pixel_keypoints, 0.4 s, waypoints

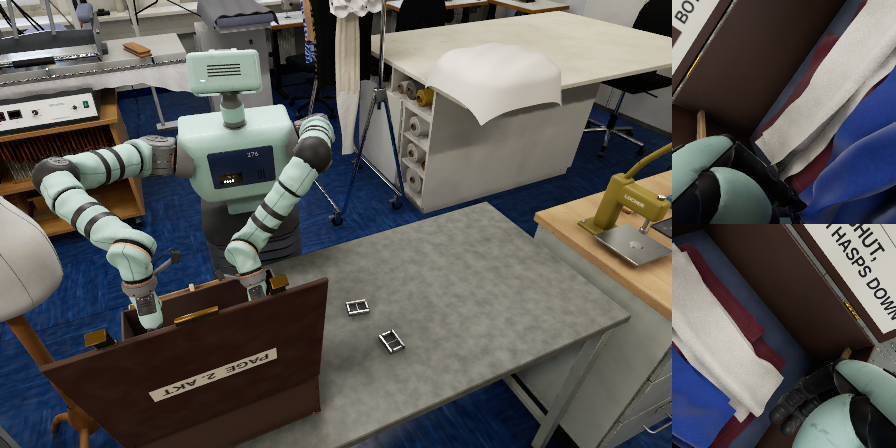R -391 227 940, -21 55 81, 33 82 -47, 22, tips 13 22 104, 18 57 106, 3 56 105. L -183 256 1097, 11 74 66, -37 -58 72, 0, tips 10 -34 105, 18 -38 104, 3 -40 106. Base. Camera 935, -2 -80 -61

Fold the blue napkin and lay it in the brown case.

R314621500321637502323668498t500500500i500500500m500500500 L417604502427642505429651505t509460475i497522486m502514491 B500500500
